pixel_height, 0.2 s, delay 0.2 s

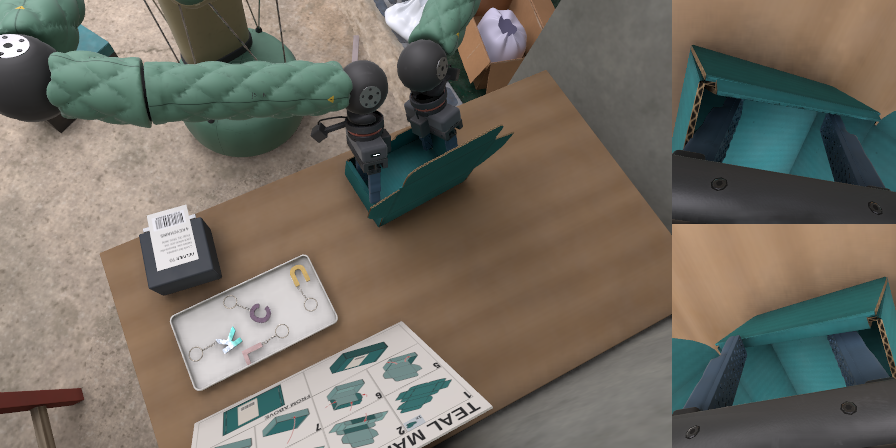R 85 790 360, 12 87 -48, -25 50 83, 67. L 242 807 452, 35 88 -32, 55 -47 -69, 65. Base. Camera 849, 2 94 33, 100 -2 0

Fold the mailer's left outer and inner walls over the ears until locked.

R364189048503503502499 L442150036501496500501 B500500500
